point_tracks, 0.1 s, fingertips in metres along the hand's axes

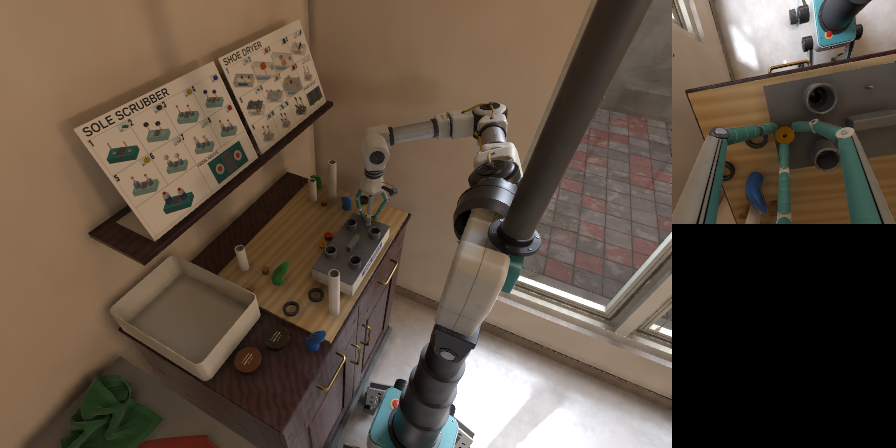R 121 -16 1353, 0 71 70, -93 25 -26, 24, tips 0 -17 199, 17 10 200, -16 10 199. Base. Camera 1019, 0 -72 -69
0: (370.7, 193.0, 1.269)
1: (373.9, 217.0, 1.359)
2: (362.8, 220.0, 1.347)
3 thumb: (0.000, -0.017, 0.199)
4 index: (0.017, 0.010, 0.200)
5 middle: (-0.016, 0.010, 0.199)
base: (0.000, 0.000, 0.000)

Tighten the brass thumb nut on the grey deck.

0: (370.8, 192.9, 1.269)
1: (374.4, 217.1, 1.358)
2: (362.4, 219.9, 1.347)
3 thumb: (0.000, -0.019, 0.199)
4 index: (0.018, 0.010, 0.199)
